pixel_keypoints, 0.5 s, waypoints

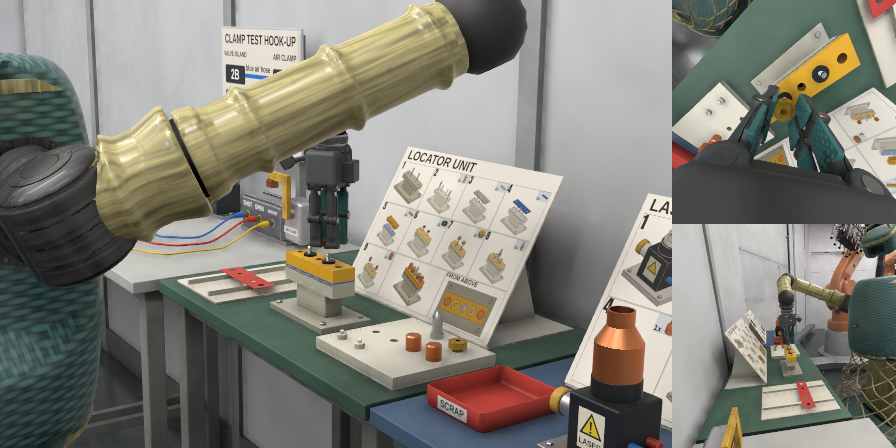R -12 18 1645, 0 98 21, 37 -20 91, 24. Camera 520, 0 -98 -21

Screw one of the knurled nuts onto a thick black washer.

R492415501488523504495516498
